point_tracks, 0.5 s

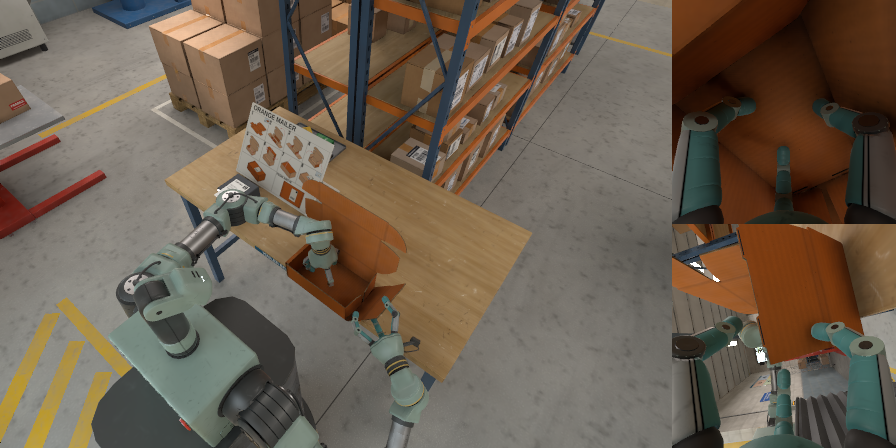R 100 255 1126, -36 -71 61, -66 65 37, 82, tips 0 -60 147, 38 21 146, -39 22 146. L -36 161 1343, 6 58 81, 64 -65 41, 75, tips 0 45 147, 40 -21 146, -40 -24 147. Base. Camera 1952, 1 -64 -76
0: (388.3, 349.9, 1.053)
1: (382.4, 301.7, 1.107)
2: (357.6, 322.0, 1.145)
3: (0.000, -0.060, 0.147)
4: (0.038, 0.021, 0.146)
5: (-0.039, 0.022, 0.146)
10: (321.2, 251.9, 1.246)
11: (333.2, 260.5, 1.363)
12: (315.2, 279.9, 1.324)
13: (0.000, 0.045, 0.147)
14: (0.040, -0.021, 0.146)
15: (-0.040, -0.024, 0.147)
base: (0.000, 0.000, 0.000)

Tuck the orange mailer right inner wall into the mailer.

0: (373.4, 340.2, 1.097)
1: (365.1, 293.2, 1.119)
2: (344.4, 310.6, 1.180)
4: (0.041, 0.026, 0.147)
10: (320.8, 253.3, 1.250)
11: (332.6, 261.8, 1.367)
12: (315.1, 280.8, 1.329)
14: (0.036, -0.027, 0.148)
15: (-0.037, -0.022, 0.147)
